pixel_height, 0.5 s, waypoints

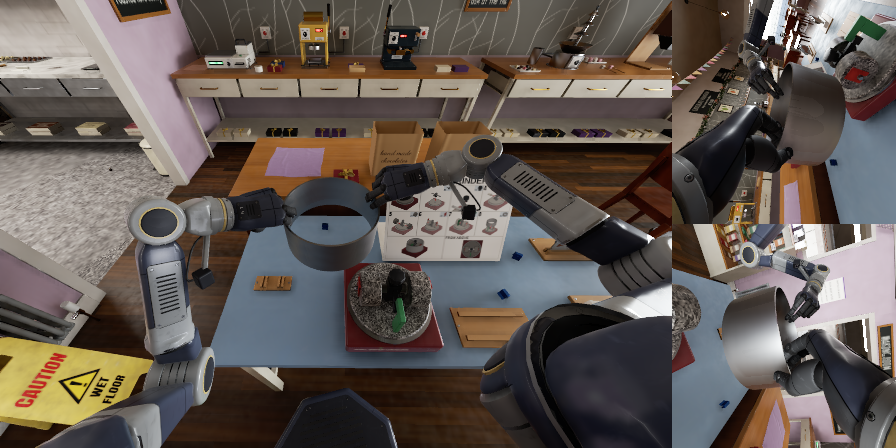R 98 375 427, -48 77 42, -84 -28 -46, 0, tips 17 40 123, 26 52 124, 6 53 125, -10 43 56, -22 41 51. L -122 375 357, 15 77 62, -96 27 -10, 0, tips 15 -40 123, 22 -53 126, 6 -53 125, -10 -43 56, -22 -42 51. Base. Camera 687, 0 73 68, 100 0 0

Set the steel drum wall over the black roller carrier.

R418219310499497500500t500530484i493483492m498483489r500499501l500500500 L323244311500498499500t499471485i498516493m499514491r500500500l500500500 B500500500
